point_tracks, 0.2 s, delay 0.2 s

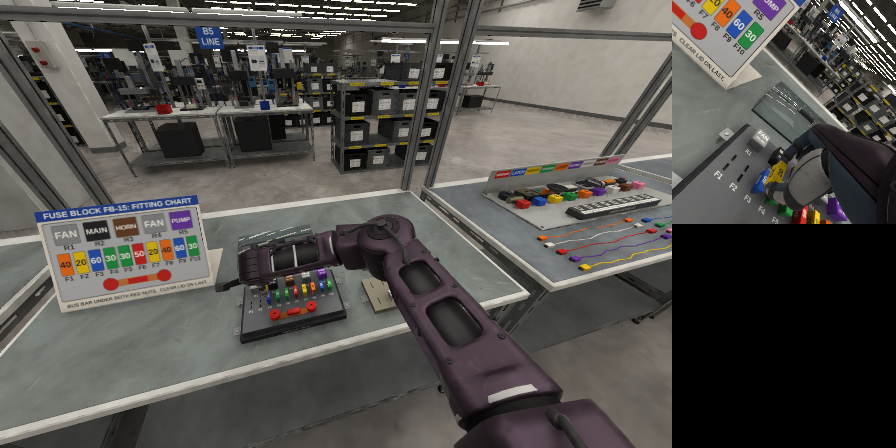R -196 176 622, 0 81 58, -25 -56 79, 14, tips 14 21 104, 14 56 106, 6 38 52, -8 36 47, -18 35 43. Base. Head -14 35. Camera 605, 0 -81 -58
0: (255.6, 254.8, 0.553)
1: (264.7, 291.3, 0.609)
2: (264.6, 281.8, 0.636)
3: (0.014, 0.021, 0.104)
4: (0.014, 0.056, 0.106)
5: (0.006, 0.038, 0.052)
6: (-0.008, 0.036, 0.047)
7: (-0.018, 0.035, 0.043)
base: (0.000, 0.000, 0.000)
head: (-0.251, 0.619)

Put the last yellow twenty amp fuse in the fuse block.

0: (246.8, 264.9, 0.563)
1: (256.5, 297.6, 0.626)
2: (256.7, 291.8, 0.641)
3: (0.017, 0.049, 0.093)
4: (0.018, 0.027, 0.092)
head: (-0.253, 0.619)
